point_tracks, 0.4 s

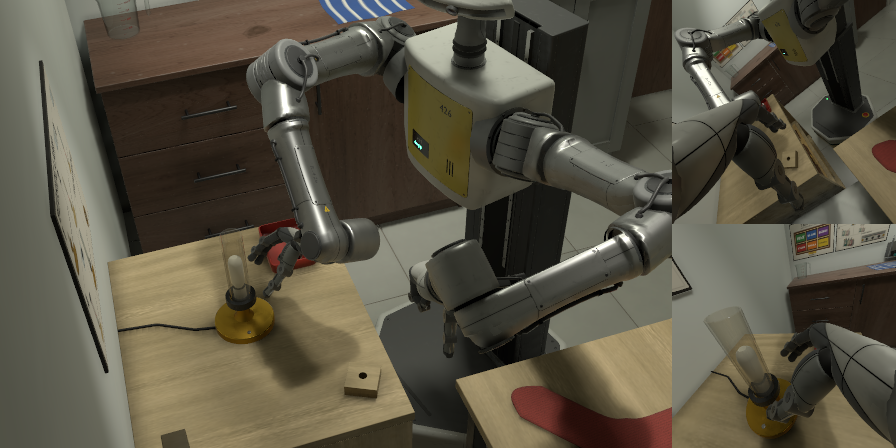R -143 95 1619, -65 68 33, -26 -61 75, 79, tips 11 3 134, 25 99 136, 7 99 136, -11 44 71. L 162 149 1308, 5 76 65, 24 62 -75, 104, tips 9 10 133, 25 -108 136, 7 -112 135, -11 -44 71. Base. Camera 1228, -5 -76 -64
0: (300.9, 230.0, 1.579)
1: (266.2, 289.4, 1.582)
2: (256.2, 255.6, 1.656)
3: (0.011, 0.003, 0.134)
4: (0.025, 0.099, 0.136)
5: (0.007, 0.099, 0.136)
6: (-0.011, 0.044, 0.071)
10: (441.7, 262.2, 1.231)
11: (452.6, 347.3, 1.262)
12: (426.2, 291.3, 1.354)
13: (0.009, 0.010, 0.133)
14: (0.025, -0.108, 0.136)
15: (0.007, -0.112, 0.135)
16: (-0.011, -0.044, 0.071)
base: (0.000, 0.000, 0.000)

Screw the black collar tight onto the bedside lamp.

0: (306.7, 187.2, 1.587)
1: (287.6, 254.4, 1.578)
2: (260.2, 222.9, 1.651)
3: (0.010, -0.004, 0.134)
4: (0.025, 0.106, 0.136)
5: (0.007, 0.106, 0.136)
6: (-0.011, 0.043, 0.071)
10: (441.1, 262.1, 1.231)
11: (452.1, 347.2, 1.262)
12: (425.8, 291.3, 1.355)
14: (0.026, -0.112, 0.135)
